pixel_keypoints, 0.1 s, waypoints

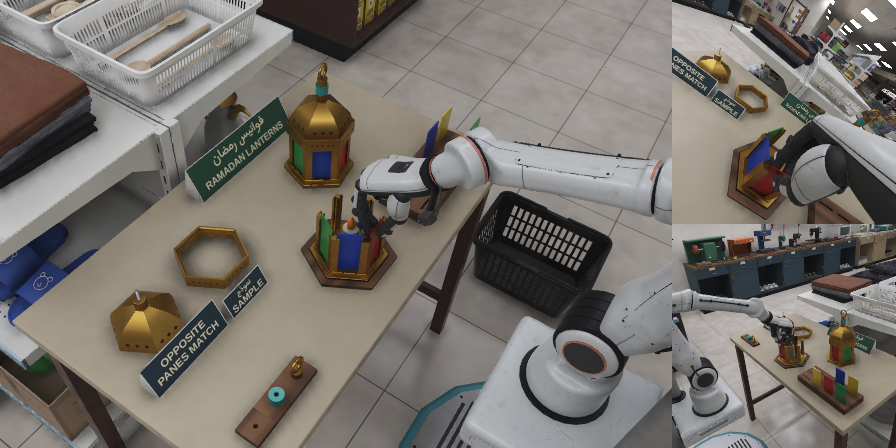R 80 6 1235, -8 63 77, -83 -47 30, 3, tips 21 54 177, 34 79 178, 9 79 178, -15 61 79, -31 60 72. Base. Camera 1059, 5 -66 -75

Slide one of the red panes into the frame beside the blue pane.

R548441500545507499532497501t500496500i500505500m500504500r500499503l500498504 B500500500
